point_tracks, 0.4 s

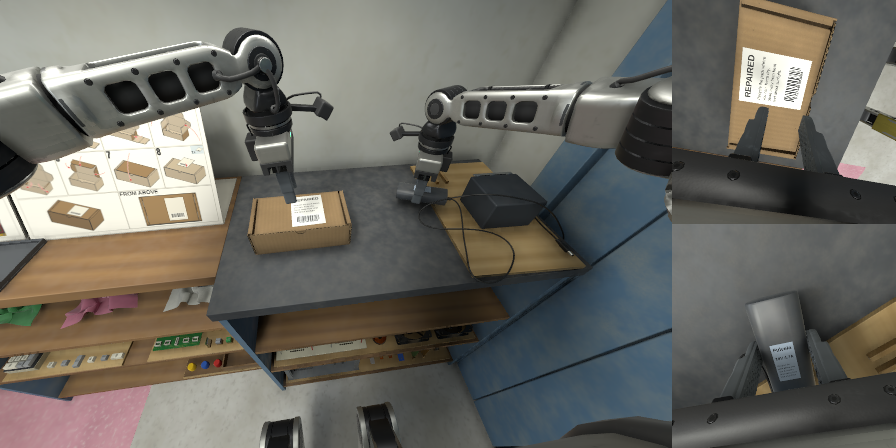R 209 -82 596, -1 69 73, 33 -68 65, 48. L -88 -66 448, 8 68 72, 12 71 -69, 34. Base. Camera 1233, 0 -69 -72
0: (431.4, 147.3, 0.509)
1: (415.5, 198.9, 0.574)
2: (418.3, 183.1, 0.618)
10: (271.6, 127.2, 0.361)
11: (289.0, 197.8, 0.429)
12: (289.3, 180.3, 0.466)
base: (0.000, 0.000, 0.000)

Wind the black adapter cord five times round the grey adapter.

0: (411.8, 152.6, 0.491)
1: (406.1, 204.3, 0.559)
2: (394.8, 190.0, 0.597)
10: (271.3, 127.2, 0.361)
11: (288.9, 197.7, 0.429)
12: (289.2, 180.3, 0.466)
